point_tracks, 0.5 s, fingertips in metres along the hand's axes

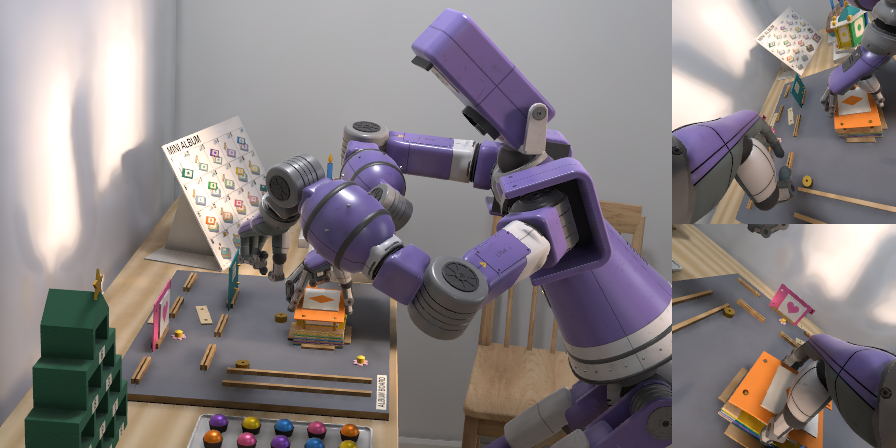R -28 150 1908, -9 95 32, -100 -9 -1, 87, tips 15 -4 125, 24 100 126, 6 96 125, -10 43 56. L -114 91 1705, -5 96 28, 53 26 -80, 7, tips 18 -32 107, 18 -63 108, 6 -43 74, -10 -40 66. Base. Camera 763, 6 -96 -28
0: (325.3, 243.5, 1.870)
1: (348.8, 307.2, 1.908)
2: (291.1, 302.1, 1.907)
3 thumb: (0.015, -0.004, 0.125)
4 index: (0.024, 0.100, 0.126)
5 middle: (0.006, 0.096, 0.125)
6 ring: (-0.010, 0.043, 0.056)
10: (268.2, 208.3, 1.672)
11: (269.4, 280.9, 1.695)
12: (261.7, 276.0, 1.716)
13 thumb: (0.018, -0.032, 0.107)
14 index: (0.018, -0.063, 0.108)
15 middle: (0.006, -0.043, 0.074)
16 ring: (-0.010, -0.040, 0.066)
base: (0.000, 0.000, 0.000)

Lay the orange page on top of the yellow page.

0: (325.4, 246.4, 1.874)
1: (344.5, 309.8, 1.911)
2: (295.3, 305.4, 1.910)
3 thumb: (0.014, 0.005, 0.126)
4 index: (0.024, 0.099, 0.126)
5 middle: (0.006, 0.090, 0.125)
10: (268.2, 208.4, 1.672)
11: (269.4, 281.0, 1.695)
12: (261.8, 276.1, 1.716)
14 index: (0.017, -0.063, 0.108)
15 middle: (0.006, -0.044, 0.074)
16 ring: (-0.010, -0.040, 0.065)
